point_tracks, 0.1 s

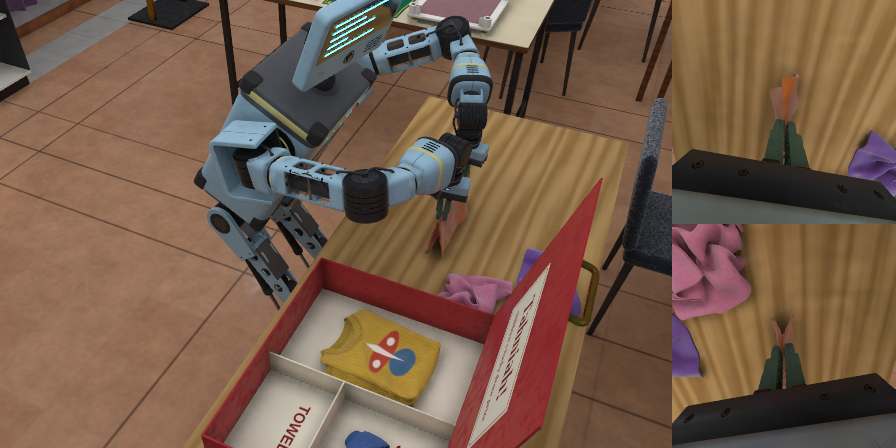R 282 -24 1689, -2 75 66, -95 -22 22, 6. L 356 -129 1803, 0 74 67, 86 34 -37, 4. Base. Camera 2056, 0 -74 -67
0: (447.3, 178.0, 1.610)
1: (446.1, 214.9, 1.686)
2: (436.4, 212.8, 1.692)
10: (466.4, 142.6, 1.722)
11: (464.6, 178.9, 1.799)
12: (456.6, 176.2, 1.808)
base: (0.000, 0.000, 0.000)

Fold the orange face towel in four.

0: (448.4, 173.6, 1.600)
1: (447.4, 211.0, 1.677)
2: (437.1, 208.8, 1.683)
10: (467.5, 138.9, 1.713)
11: (465.1, 175.3, 1.790)
12: (458.1, 173.0, 1.798)
